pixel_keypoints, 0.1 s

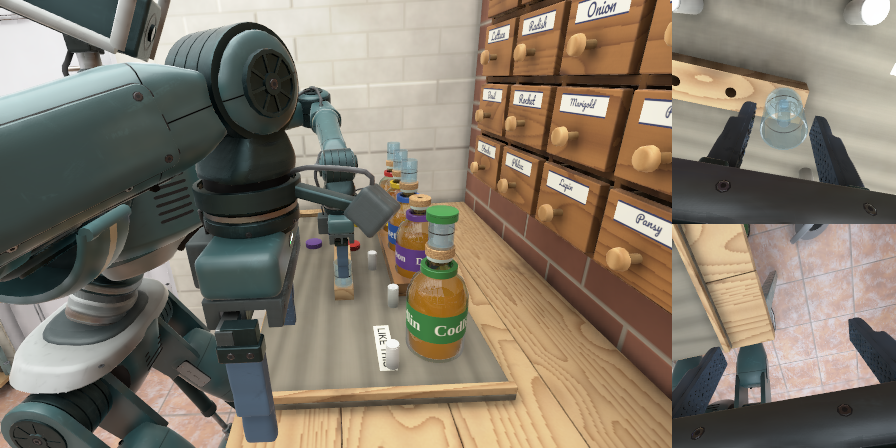R -50 110 292, 5 92 38, 0 38 -93, 110. L 15 84 738, 5 92 38, 1 38 -93, 49. Base. Camera 443, -5 -92 -38

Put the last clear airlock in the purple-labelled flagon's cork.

R418497500 L503481503 B500500500
